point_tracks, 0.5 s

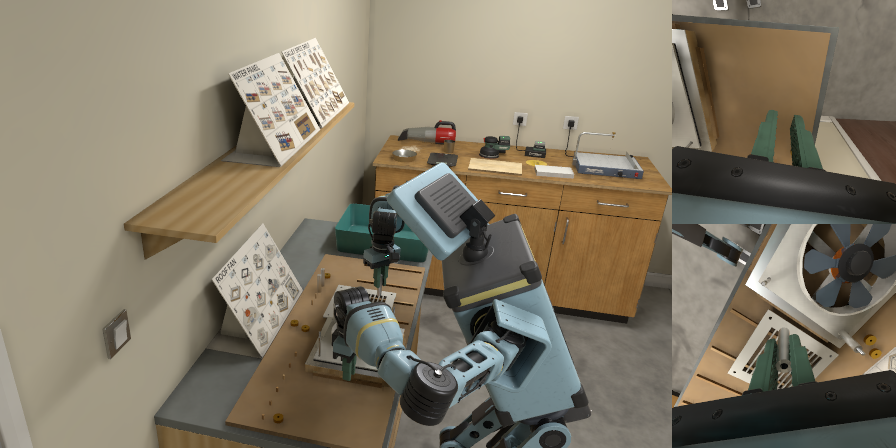R 141 187 1838, -3 91 41, -84 20 -51, 14. L 33 379 1471, -2 91 41, -41 36 -84, 17. Base. Camera 1141, 2 -91 -42
0: (381.5, 248.0, 1.789)
1: (383.3, 280.2, 1.847)
2: (374.8, 282.9, 1.830)
10: (349.6, 332.2, 1.422)
11: (345.2, 375.7, 1.455)
12: (350.8, 367.3, 1.486)
base: (0.000, 0.000, 0.000)

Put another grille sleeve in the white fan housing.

0: (398.0, 255.7, 1.748)
1: (398.2, 289.3, 1.801)
2: (392.7, 290.6, 1.793)
10: (349.6, 332.2, 1.422)
11: (345.1, 375.6, 1.455)
12: (350.8, 367.2, 1.486)
